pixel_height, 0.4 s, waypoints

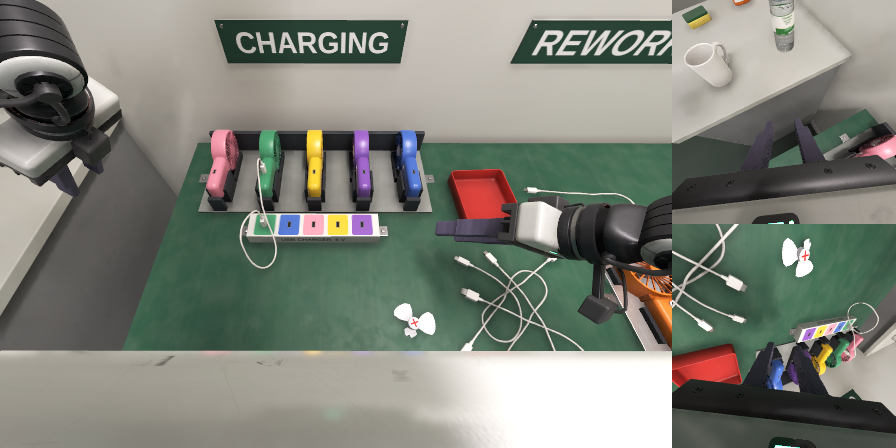R 200 423 249, -49 75 45, -85 -52 -6, 38. L -393 336 296, -54 82 20, 34 0 94, 38. Base. Head 0 58. Camera 531, 0 85 53, 100 0 0

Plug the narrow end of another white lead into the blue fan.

R501246091533472468500 L080175195 B500500500 E500500
